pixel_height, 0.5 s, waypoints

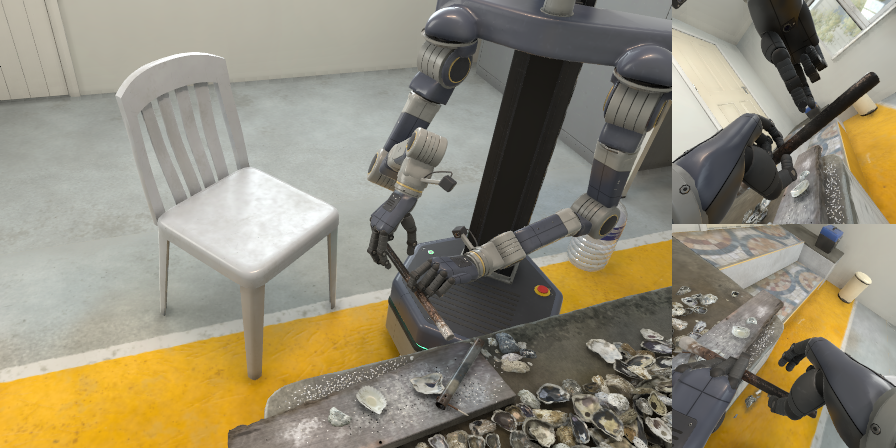R 173 779 898, 24 96 -14, -86 14 -49, 48, tips 15 16 125, 24 78 126, 6 79 125, -10 40 66, -21 39 60. L 209 834 833, -65 67 -37, 58 75 33, 2, tips 22 -36 105, 20 -61 107, 6 -45 63, -10 -43 56, -22 -42 50. Camera 1021, 3 61 79, 100 -5 0

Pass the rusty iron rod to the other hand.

R404274201508506503501t500500500i500500500m500500500r500500500l500500500 L414295188500500500498t499480487i502518488m500500500r500501500l500500500
